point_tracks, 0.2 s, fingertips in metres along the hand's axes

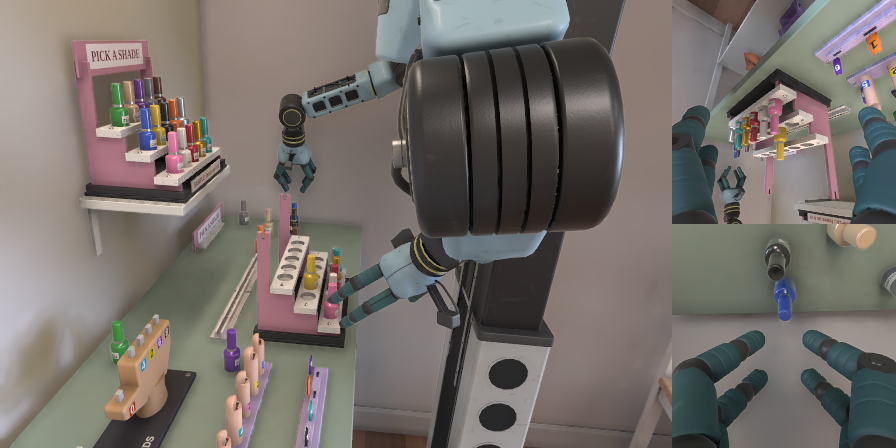R -112 -112 1289, -2 75 66, -99 -8 6, 28, tips 19 -22 131, 19 22 131, -19 22 131, -19 -22 131. L 62 109 697, -42 50 76, -81 18 -56, 112, tips 19 66 131, 19 -66 131, -19 -66 131, -19 66 131. Base. Camera 511, 6 -93 -37
0: (293.1, 145.4, 1.210)
1: (303.3, 183.4, 1.288)
2: (286.1, 182.0, 1.291)
3 thumb: (0.019, -0.022, 0.131)
4 index: (0.019, 0.022, 0.131)
5 middle: (-0.019, 0.022, 0.131)
6 ring: (-0.019, -0.022, 0.131)
10: (421.1, 260.8, 0.606)
11: (341.2, 307.9, 0.660)
12: (408.0, 284.6, 0.734)
13 thumb: (0.019, 0.066, 0.131)
14 index: (0.019, -0.066, 0.131)
15 middle: (-0.019, -0.066, 0.131)
16 ring: (-0.019, 0.066, 0.131)
base: (0.000, 0.000, 0.000)

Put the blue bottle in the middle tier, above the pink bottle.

0: (292.8, 156.3, 1.230)
1: (303.7, 193.1, 1.307)
2: (286.9, 191.3, 1.313)
10: (420.9, 260.9, 0.606)
11: (341.1, 308.0, 0.660)
12: (407.9, 284.6, 0.734)
